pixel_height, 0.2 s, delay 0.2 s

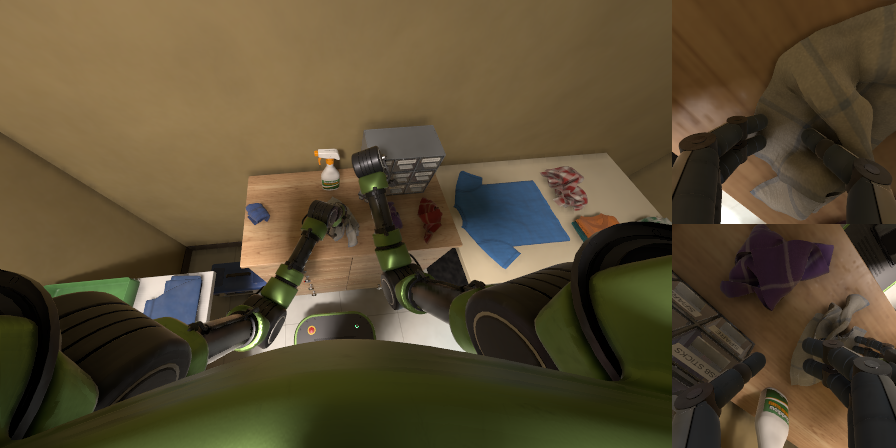R 126 692 487, 0 100 0, -54 0 -84, 36, tips 0 -27 145, 12 26 146, -12 26 146. L 2 837 408, 0 100 0, 61 0 80, 33, tips 0 26 145, 12 -24 146, -12 -24 146. Base. Camera 1015, 0 89 46, 100 0 0

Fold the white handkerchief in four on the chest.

R369191323500500500501t500500500i500500500m500500500 L335228174500500500487t500493500i500507500m500506500 B500500500
